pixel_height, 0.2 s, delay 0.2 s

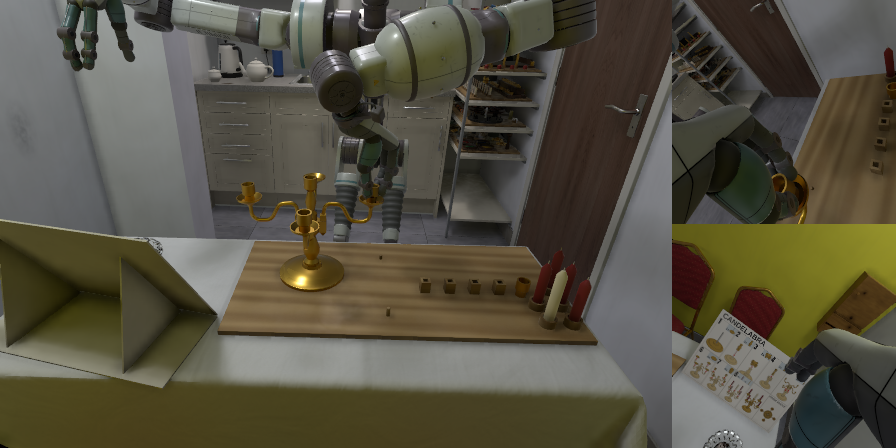R -469 81 900, 0 100 0, -16 0 -99, 119, tips 21 -14 152, 30 130 154, 6 130 155. L 85 328 811, -5 100 0, -69 -4 -73, 16, tips 21 -40 153, 34 -72 154, 9 -79 155. Base. Camera 565, 1 46 89, 100 -1 0

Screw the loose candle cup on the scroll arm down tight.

R107056484500500500500i500500500m500500500 L372187236499519498485t500475491i497510496m500515494 B500500500
